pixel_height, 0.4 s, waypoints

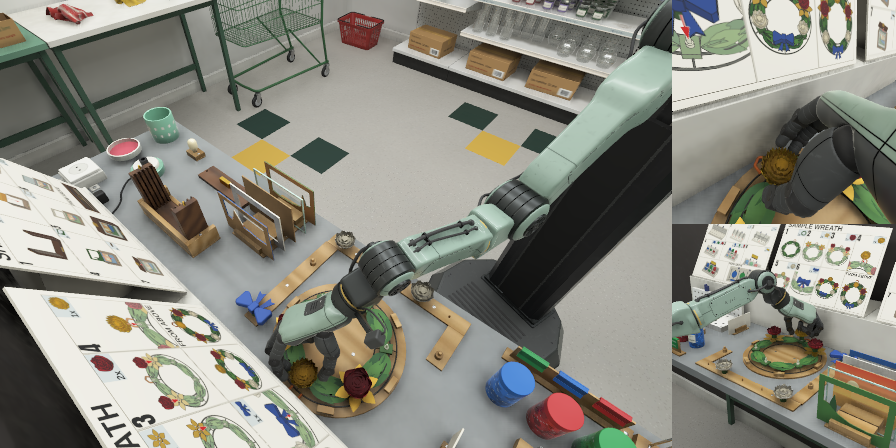R -54 657 210, -6 92 -38, -99 -1 11, 52, tips 19 20 148, 30 91 150, 8 90 149, -14 52 68. Camera 711, 1 76 65, 100 -1 0

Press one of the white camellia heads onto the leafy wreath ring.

R302369063500500500512t501493500i500508500m500510500r501497510
